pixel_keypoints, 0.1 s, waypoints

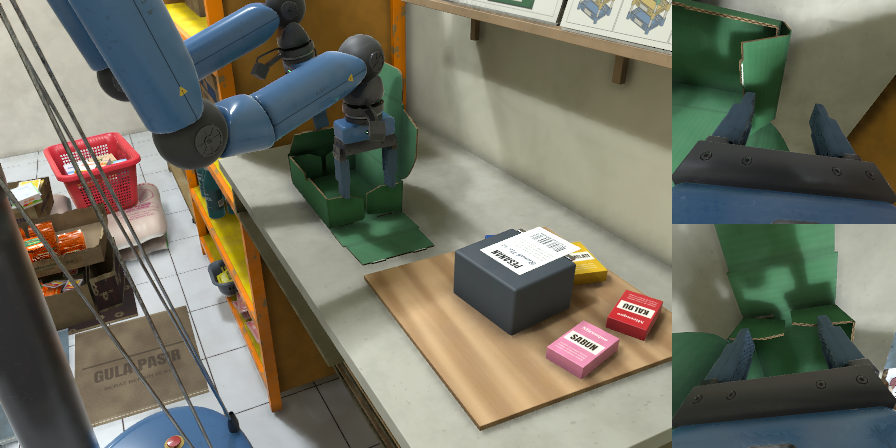R 56 -71 1065, 7 87 49, -92 24 -30, 78. L -44 -222 1233, 23 82 52, -36 -43 83, 67. Base. Camera 1401, -6 -87 -48

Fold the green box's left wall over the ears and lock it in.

R526349502554434502505454502 L469275489476349492491370487 B500501500
